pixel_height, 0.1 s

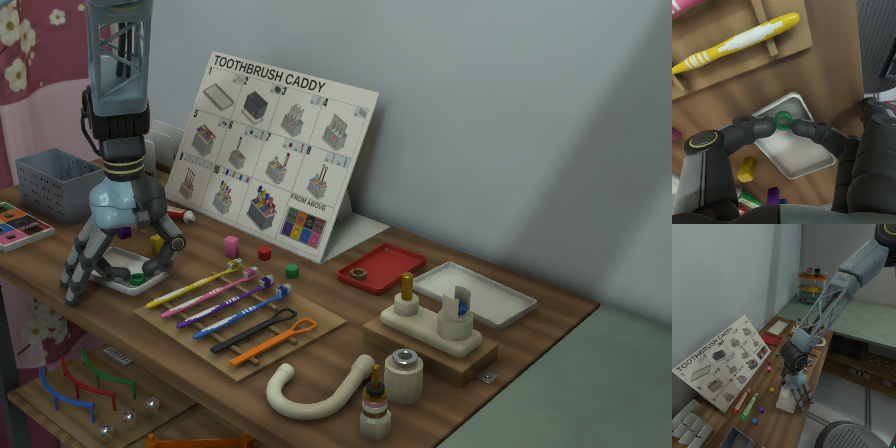R -320 666 1189, 0 100 0, -92 0 -39, 18, tips 0 -22 158, 30 105 171, 0 19 160, -30 105 172. Camera 683, 0 44 90, 100 0 0

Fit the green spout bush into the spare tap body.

R135270025500500500485t500509495i500494504m500485493r500494504
